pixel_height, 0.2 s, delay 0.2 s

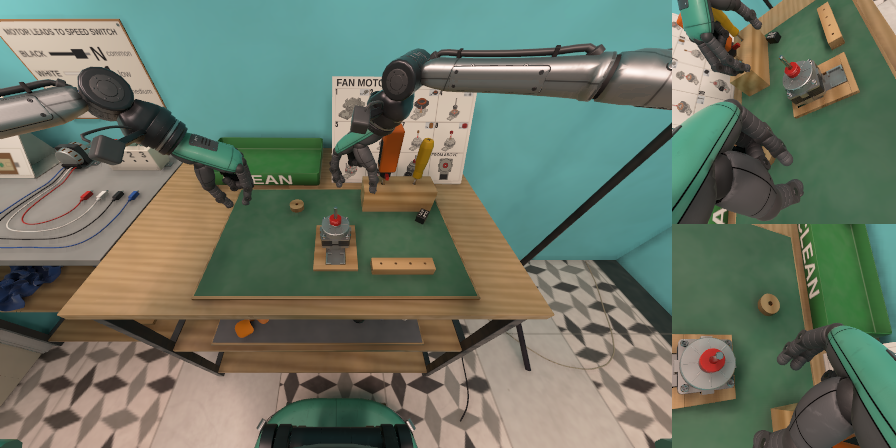R 44 303 397, 18 98 -10, -79 20 58, 69, tips 15 6 124, 24 88 126, 6 92 125, -10 40 66, -22 39 60. L -199 299 338, 0 100 0, -97 0 -26, 7, tips 15 -31 125, 16 -62 126, 7 -44 74, -10 -40 66, -22 -39 60. Base. Head 0 39. Camera 454, 0 74 68, 100 0 0

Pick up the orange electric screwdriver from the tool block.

R372148213502467511485t500512500i499494500m500492500r500500499l501500499 L236200154500500500501t500501500i500500500m500500499r500500500l500500500 B500500500
